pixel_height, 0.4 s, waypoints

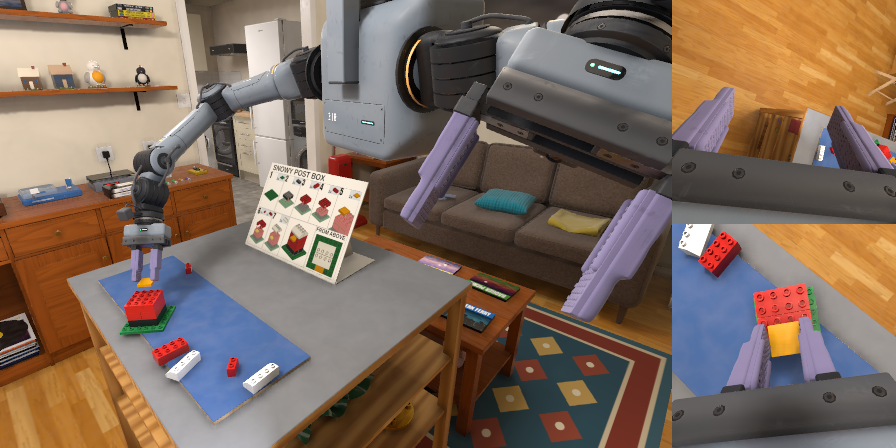R -460 439 774, 5 81 -58, -100 0 -9, 31. L 94 100 202, -53 80 -27, -77 -32 55, 94. Base. Camera 551, -1 38 93, 100 2 0

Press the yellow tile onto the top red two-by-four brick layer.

R146279103500500500486 B500500500
